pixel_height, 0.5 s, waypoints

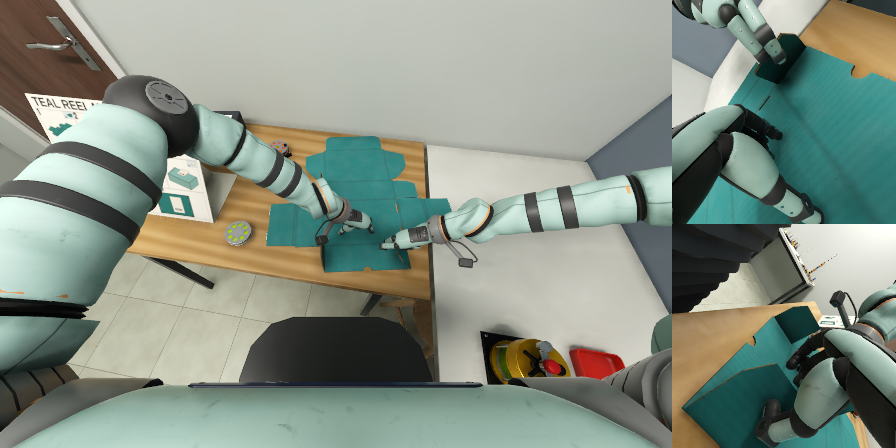R 148 536 234, -22 96 15, -97 -21 -10, 25, tips 13 13 90, 13 65 91, 5 37 62. L 61 567 297, 1 100 10, -100 1 -6, 57, tips 9 9 103, 11 -84 105, 5 -37 61. Base. Head 0 53. Camera 579, 0 87 50, 100 0 0

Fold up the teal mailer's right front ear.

R380253011500500500499t500501500i500500500m500500500 L356234000499500502497t503496501i502499500m500500500 B500500500
